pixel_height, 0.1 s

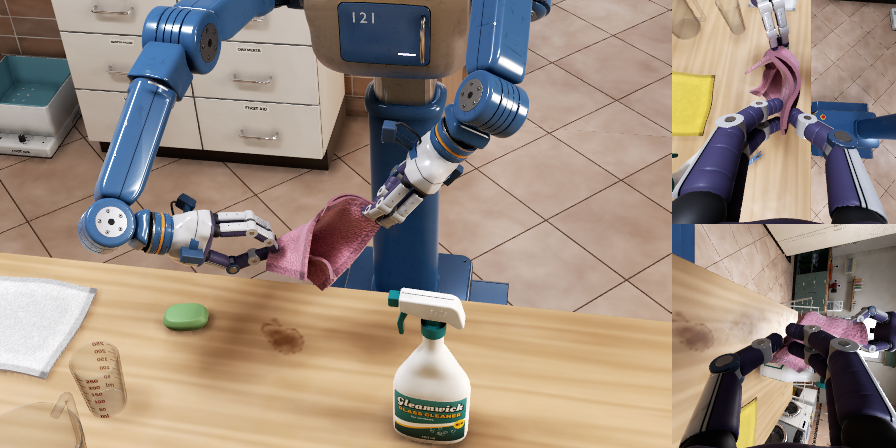R -147 927 1019, 89 40 21, 40 -91 3, 3, tips 0 -9 144, 12 10 145, -12 11 145. L 21 847 1005, -61 79 11, 19 1 98, 2, tips 0 12 146, 12 -8 148, -12 -7 148. Camera 1113, -3 66 75, 100 5 0

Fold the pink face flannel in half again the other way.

R271253173500500500498t500502499i500500499m500498499 L376207268499500493498t500490496i500509496m500508497
